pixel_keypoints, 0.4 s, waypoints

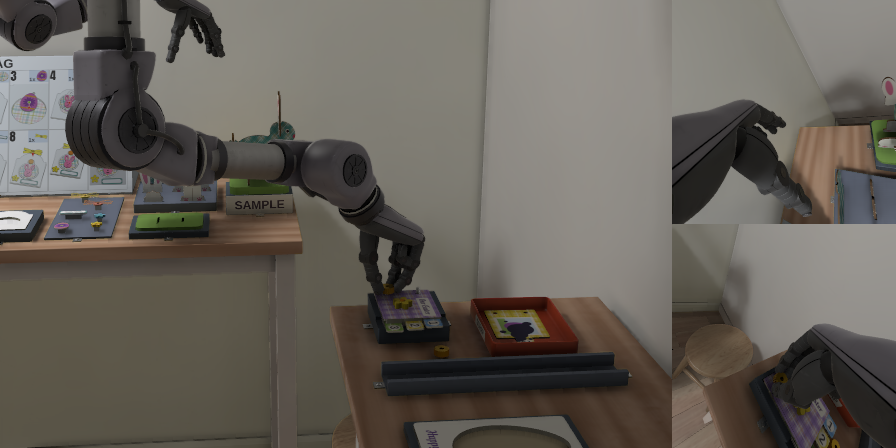R 74 87 1540, -1 95 31, 80 -18 58, 12, tips 15 33 124, 22 61 125, 5 61 125, -12 43 56, -28 40 50. L -287 -345 2127, 0 95 31, -73 21 -65, 96, tips 15 12 123, 26 -105 124, 5 -106 125, -16 -106 122, -40 -102 103. Base. Camera 609, 0 -95 -31

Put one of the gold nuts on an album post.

R550471502542586508555588494t502513496i499492497m500494498r500500500l500500500 L357156500 B500500500
